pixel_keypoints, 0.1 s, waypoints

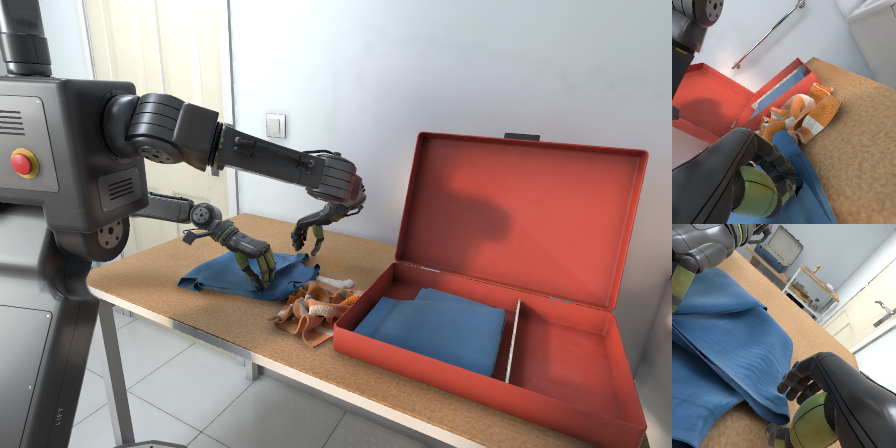R -90 75 1170, -17 92 36, -91 -29 30, 36, tips 15 22 124, 21 73 125, 4 72 125, -12 73 122, -28 75 110. L -188 149 989, 29 94 20, -90 18 41, 0, tips 18 -46 121, 22 -59 126, 5 -53 124, -13 -50 122, -27 -53 109. Base. Camera 501, 4 -94 -33

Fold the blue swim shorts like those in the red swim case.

R469462492475523488457515494t500496500i500503500m500504500r500504500l500504500 L409520500t500481490i498519492m500506497r500500500l500498500 B500500500
